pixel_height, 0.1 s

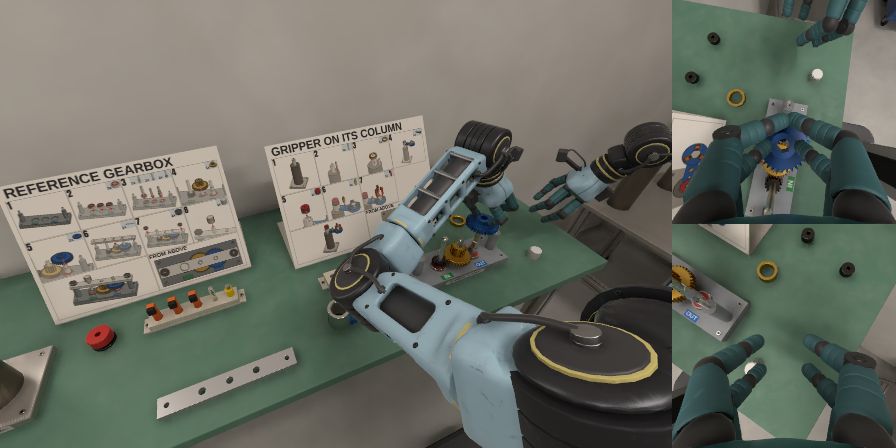R 497 479 598, -40 87 28, 57 0 82, 39, tips 19 -28 131, 19 28 131, -19 28 131, -19 -28 131. L 329 435 531, 42 87 26, 53 0 -84, 0, tips 19 10 126, 19 -2 124, -19 -20 130, -19 19 130. Base. Camera 588, -2 66 75, 100 3 0

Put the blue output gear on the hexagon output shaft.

R542206110500500500501t500500500i500500500m500500501r500500500 L488214142500505499500t500496498i500506497m500527489r500475489 B500500500
